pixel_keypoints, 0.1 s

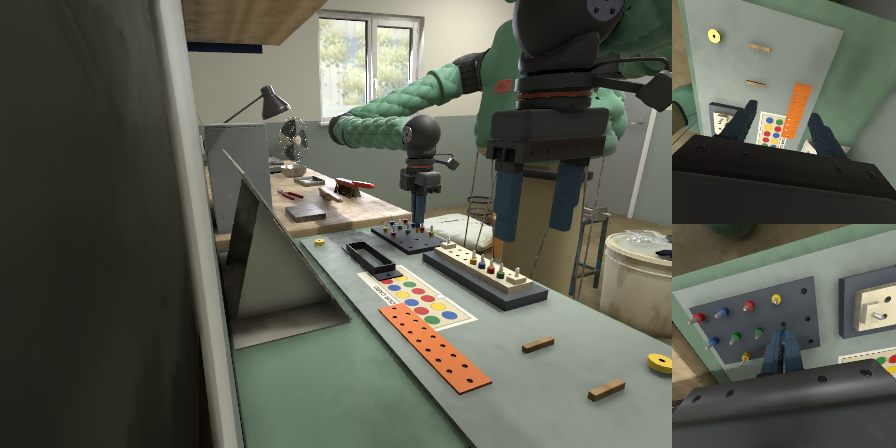R 208 -15 879, 3 95 30, 36 27 -89, 5. L 219 0 383, 3 95 30, -93 13 -33, 72. Base. Camera 1193, -3 -95 -30

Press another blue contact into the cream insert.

R588403464584474462588477469 L712328501 B500500500
